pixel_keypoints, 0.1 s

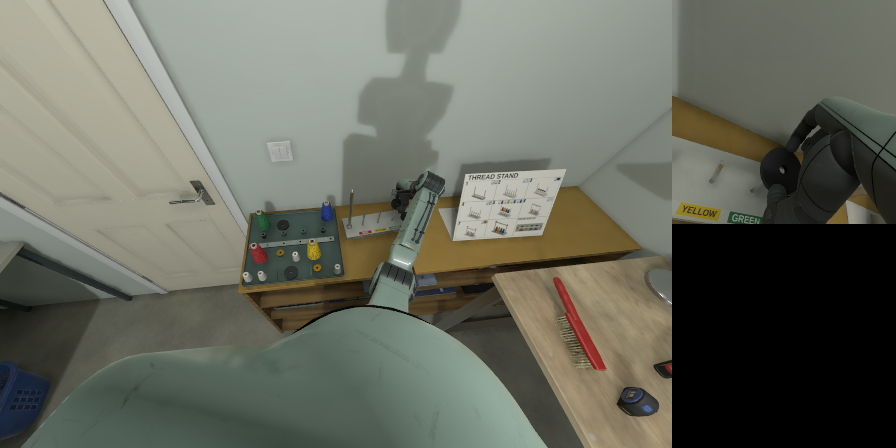R 266 -87 961, -8 59 80, 6 -80 60, 30, tips 21 22 134, 21 89 134, 8 54 76, -14 51 67. Base. Head 24 54. Camera 865, 0 -59 -81

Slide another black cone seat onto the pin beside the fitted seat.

R569442513560476517560467507t501509498i501492498m500500500r500500500 B500500500
